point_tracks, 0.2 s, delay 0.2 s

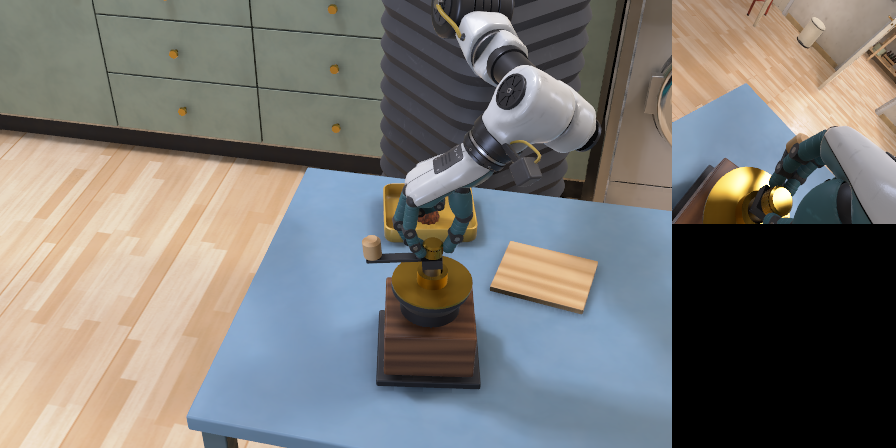R 124 25 1119, 2 79 61, -100 1 3, 20, tips 14 28 125, 24 63 125, 6 64 126, -10 42 56, -22 42 51. Base. Camera 902, -3 -79 -61
0: (437.1, 164.7, 1.046)
1: (448.4, 242.9, 1.119)
2: (416.5, 243.1, 1.120)
3: (0.014, 0.028, 0.125)
4: (0.024, 0.063, 0.125)
5: (0.006, 0.064, 0.126)
6: (-0.010, 0.042, 0.056)
7: (-0.022, 0.042, 0.051)
base: (0.000, 0.000, 0.000)

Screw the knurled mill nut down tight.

0: (437.9, 164.3, 1.046)
1: (452.2, 235.6, 1.130)
2: (413.4, 249.5, 1.109)
3: (0.015, 0.021, 0.125)
4: (0.024, 0.073, 0.125)
5: (0.006, 0.075, 0.125)
6: (-0.010, 0.041, 0.060)
7: (-0.022, 0.041, 0.054)
